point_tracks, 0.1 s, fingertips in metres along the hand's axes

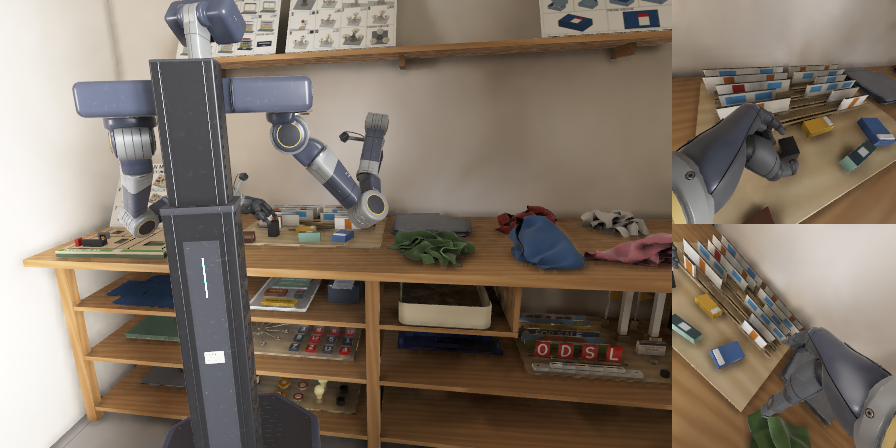R 110 -143 1482, 3 97 26, -8 -26 96, 96, tips 15 -12 123, 21 106 124, 4 106 125, -13 107 122, -28 104 102. L -248 -17 1630, 70 72 -1, -28 26 -92, 29, tips 15 -16 124, 15 -77 125, 6 -43 74, -10 -40 66, -21 -39 59. Base. Camera 477, -3 -96 -26
0: (365.7, 148.0, 1.451)
1: (368.8, 185.3, 1.426)
2: (363.7, 179.9, 1.538)
3 thumb: (0.015, -0.012, 0.123)
4 index: (0.021, 0.106, 0.124)
5 middle: (0.004, 0.106, 0.125)
6 ring: (-0.013, 0.107, 0.122)
7 little: (-0.028, 0.104, 0.102)
10: (249.3, 196.4, 1.631)
11: (268.2, 220.2, 1.607)
12: (273.5, 217.1, 1.652)
13 thumb: (0.015, -0.016, 0.124)
14 index: (0.015, -0.077, 0.125)
15 middle: (0.006, -0.043, 0.074)
16 ring: (-0.010, -0.040, 0.066)
17 little: (-0.021, -0.039, 0.059)
base: (0.000, 0.000, 0.000)

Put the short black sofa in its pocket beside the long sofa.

0: (365.8, 148.1, 1.451)
1: (368.9, 185.3, 1.426)
2: (363.7, 179.9, 1.538)
10: (251.0, 198.9, 1.632)
11: (269.8, 222.7, 1.608)
12: (275.1, 219.5, 1.653)
